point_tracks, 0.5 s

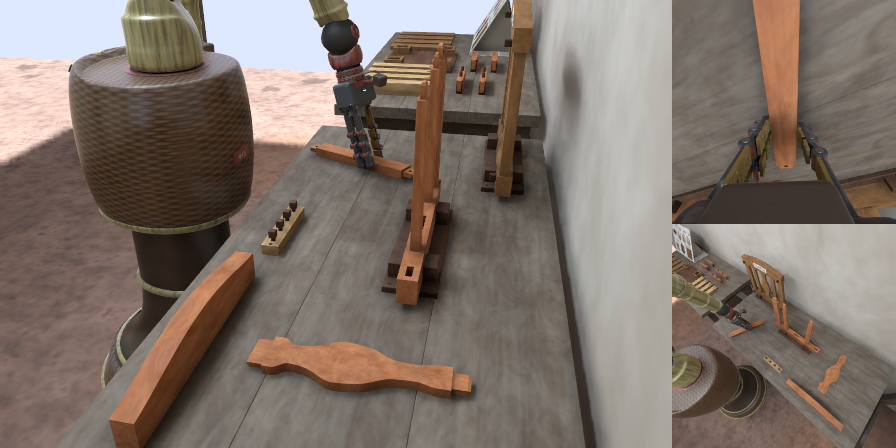R 83 -161 1398, 26 93 27, 61 -38 69, 39. Base. Camera 553, -2 -88 -47
0: (357.2, 104.4, 1.366)
1: (362.9, 158.2, 1.378)
2: (377.3, 150.8, 1.418)
base: (0.000, 0.000, 0.000)

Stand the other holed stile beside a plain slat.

0: (357.0, 88.7, 1.348)
1: (363.9, 142.8, 1.364)
2: (376.2, 136.8, 1.398)
